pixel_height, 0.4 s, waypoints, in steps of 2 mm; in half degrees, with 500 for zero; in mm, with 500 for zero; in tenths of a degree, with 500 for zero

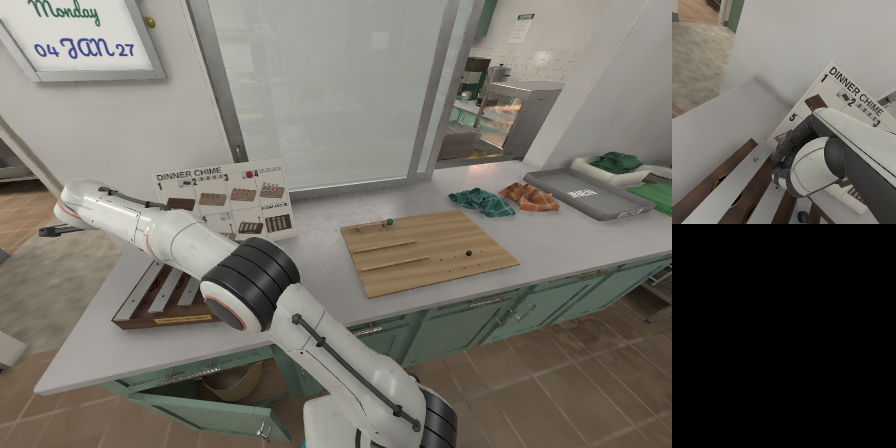R -538 511 486, 1 100 0, -31 1 95, 6, tips 22 49 177, 34 76 179, 9 78 177, -14 61 79, -31 59 72. Base. Camera 1563, 0 64 77, 100 0 0

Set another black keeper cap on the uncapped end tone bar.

R151256517500500501494t503516495i497490496m500493498r500500500l501500500 B500500500
